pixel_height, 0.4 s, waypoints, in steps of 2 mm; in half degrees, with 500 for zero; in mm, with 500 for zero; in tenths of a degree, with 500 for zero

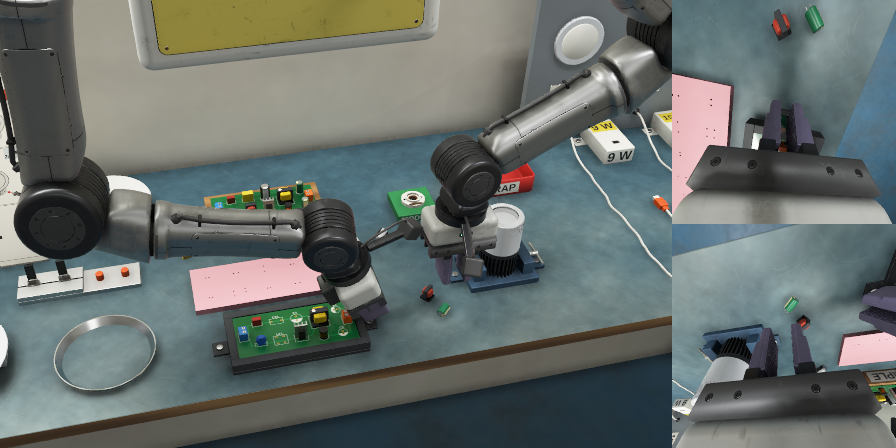R 167 809 879, 0 100 0, -97 0 -23, 20. L 50 851 847, 35 92 19, 27 9 -96, 11. Base. Camera 1703, 0 64 77, 100 0 0

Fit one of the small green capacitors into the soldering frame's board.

R452272443500531500500 L359285442495497506489 B500500500
